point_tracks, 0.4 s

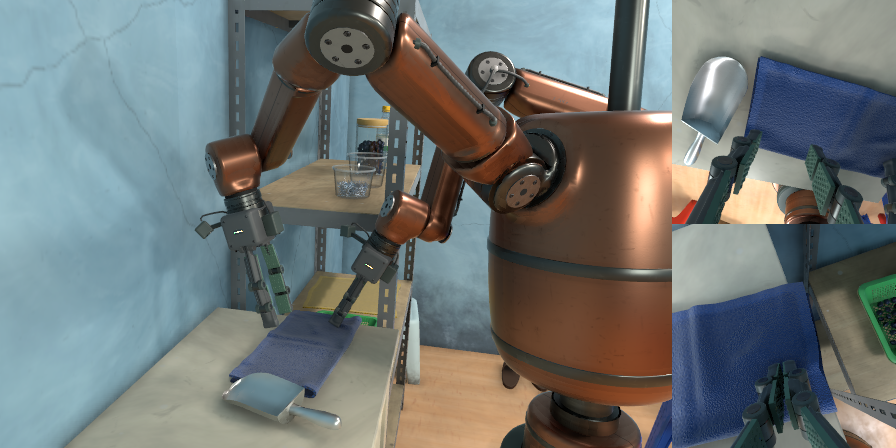R 5 196 1136, -47 82 33, 27 -22 94, 3. L -104 147 937, 27 95 15, 28 -22 93, 54. Camera 1296, 4 -97 -24
0: (365.4, 270.7, 1.096)
1: (336.1, 317.4, 1.125)
2: (338.9, 313.3, 1.146)
10: (255.4, 242.0, 0.919)
11: (283.0, 299.4, 0.971)
12: (266.8, 315.2, 0.902)

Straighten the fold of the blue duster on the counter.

0: (370.7, 266.5, 1.090)
1: (340.8, 313.8, 1.117)
2: (343.9, 309.3, 1.141)
10: (255.4, 241.9, 0.918)
11: (283.0, 299.4, 0.971)
12: (266.9, 315.1, 0.902)
